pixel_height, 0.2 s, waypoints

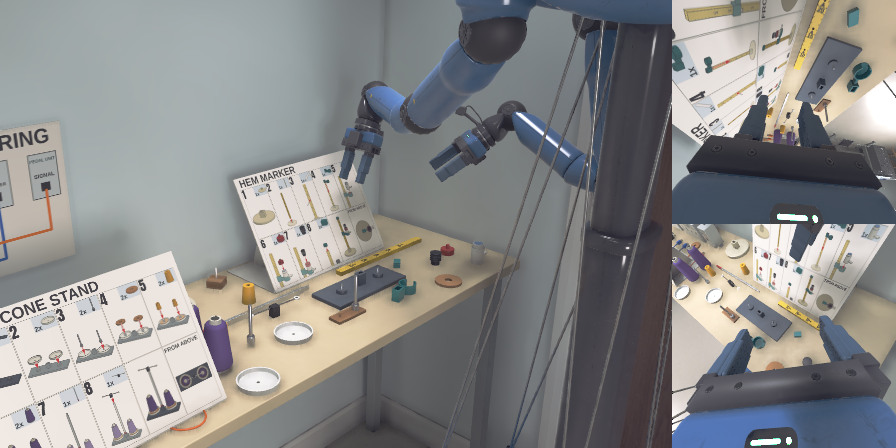R 268 540 1813, -78 62 -2, -3 0 100, 94. L 49 580 1869, -27 91 -31, 77 2 -63, 44. Base. Camera 822, 0 36 93, 100 -1 0

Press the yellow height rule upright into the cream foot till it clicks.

R438168282500500500500 L368175244496507502500
